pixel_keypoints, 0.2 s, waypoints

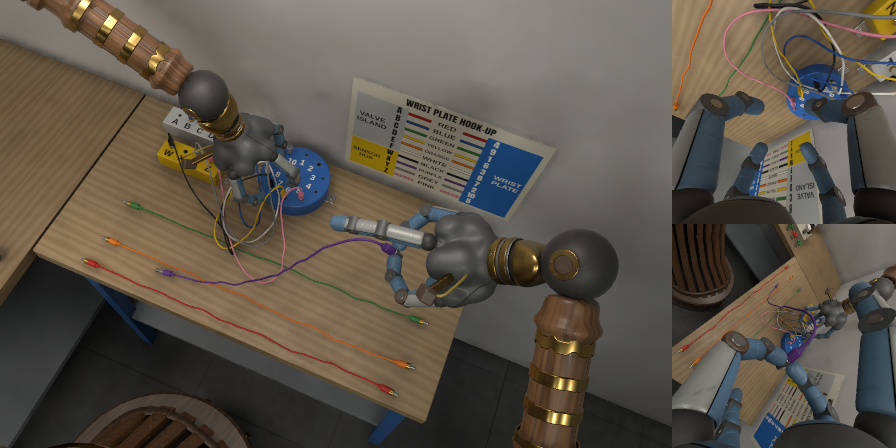R 82 47 864, -69 0 73, 30 -91 29, 7, tips 0 -8 161, 115 0 177, 0 18 162, -116 0 177. L -139 -102 1201, 28 39 88, -87 -28 40, 80, tips 0 50 179, 49 0 179, 0 -50 179, -50 0 179. Base. Camera 1243, 5 -45 -89

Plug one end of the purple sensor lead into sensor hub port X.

R632527455554527451558508448t500507494i500500500m501487491r500500500 L406403492414435493450460486t500500500i500500500m500500500r500500500 B500500500
